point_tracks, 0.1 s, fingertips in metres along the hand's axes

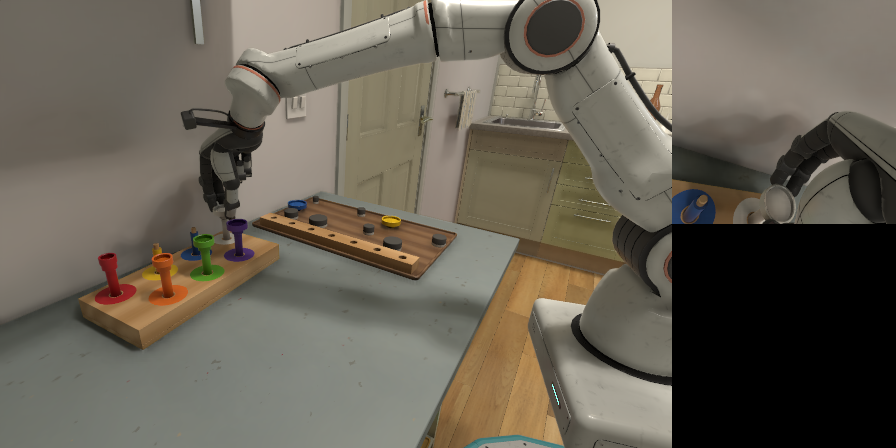R -237 -37 791, -5 91 41, -61 -36 71, 38, tips 21 37 176, 34 96 178, 9 96 177, -14 60 80, -31 60 72. Base. Camera 1248, 3 -92 -39
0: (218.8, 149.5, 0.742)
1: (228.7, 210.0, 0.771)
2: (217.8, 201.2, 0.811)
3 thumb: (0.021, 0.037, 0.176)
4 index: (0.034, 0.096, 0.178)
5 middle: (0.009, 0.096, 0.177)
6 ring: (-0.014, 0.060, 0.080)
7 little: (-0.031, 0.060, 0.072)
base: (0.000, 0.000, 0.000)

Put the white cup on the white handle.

0: (219.0, 151.5, 0.743)
1: (227.5, 210.7, 0.778)
2: (219.4, 204.1, 0.808)
3 thumb: (0.022, 0.050, 0.173)
4 index: (0.033, 0.089, 0.176)
5 middle: (0.009, 0.089, 0.175)
7 little: (-0.030, 0.059, 0.072)
